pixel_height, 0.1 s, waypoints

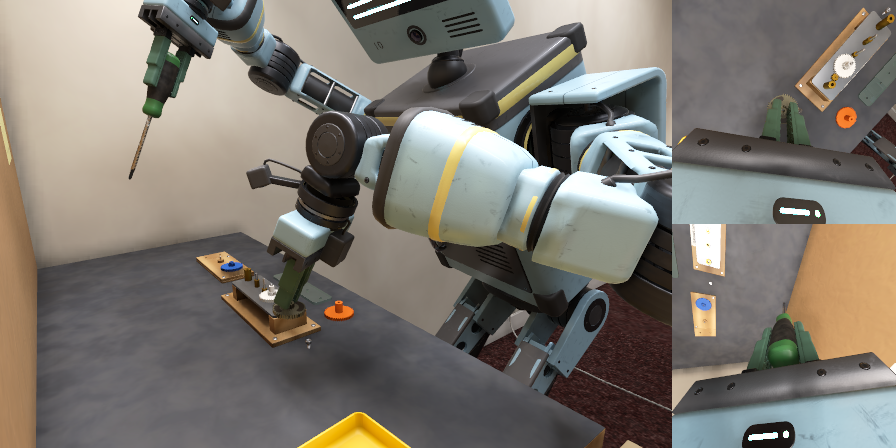R -268 -54 675, -31 91 -28, -36 -39 -85, 29. L -66 220 492, -38 91 18, 43 0 90, 10. Base. Camera 322, -1 25 97, 100 2 0

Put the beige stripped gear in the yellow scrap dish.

R161083376500500499472 L299312100500500500490 B499500500
